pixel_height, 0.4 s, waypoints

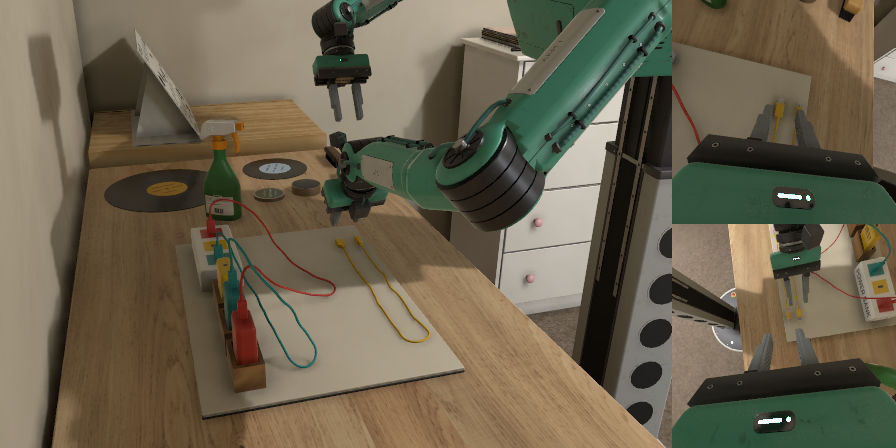R 26 340 1334, 15 82 -55, -96 -1 -27, 34. L 18 510 1199, -17 77 62, 95 -4 31, 34. Base. Camera 591, 0 40 92, 100 0 0

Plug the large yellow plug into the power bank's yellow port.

R348113252 L340239026498504504500
